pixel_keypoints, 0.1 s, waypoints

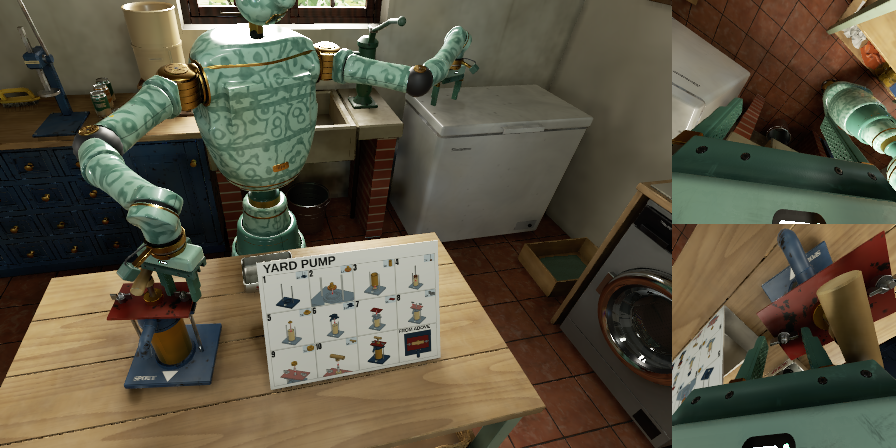R -313 139 773, -3 78 62, -97 -18 18, 47. L 416 -480 1450, -4 77 64, -80 35 -48, 110. Base. Camera 850, 4 -77 -64

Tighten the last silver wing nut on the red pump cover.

R332534498363604498331593499 L614265500595318500617308500 B500500500
